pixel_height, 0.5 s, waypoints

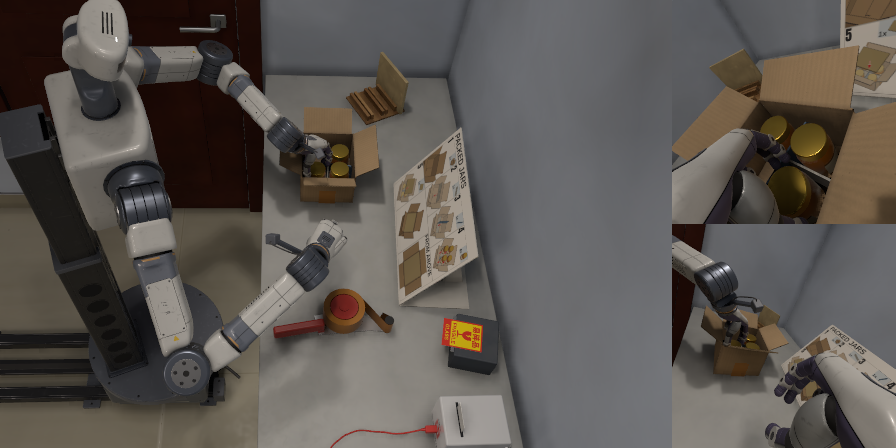R 49 1328 891, -6 91 41, 51 -33 80, 31, tips 15 24 124, 24 70 126, 6 69 125, -10 41 66, -21 39 59. L 45 1455 1228, 9 99 -10, -61 -2 -79, 64, tips 15 -6 124, 24 -85 126, 6 -85 125, -10 -41 60, -22 -40 55. Base. Camera 1550, 6 81 58, 100 -7 0

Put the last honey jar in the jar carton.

R318239222t500500500i501500500m500500500r500500499l500500500 L317159131500500498498t500497500i500499500m500499500r500501506l501500503 B500500500
